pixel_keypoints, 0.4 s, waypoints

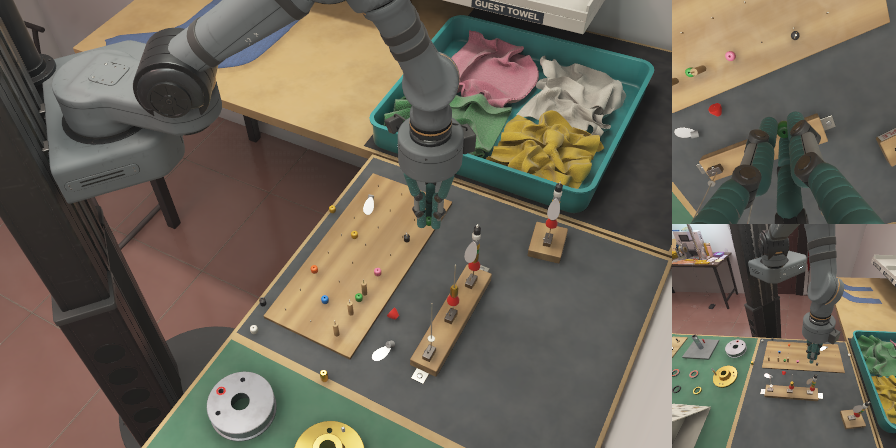R 161 -10 1258, 9 65 75, 19 -75 63, 12. Base. Camera 1908, -9 -65 -75

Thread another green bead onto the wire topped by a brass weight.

R621473417617558423620539422
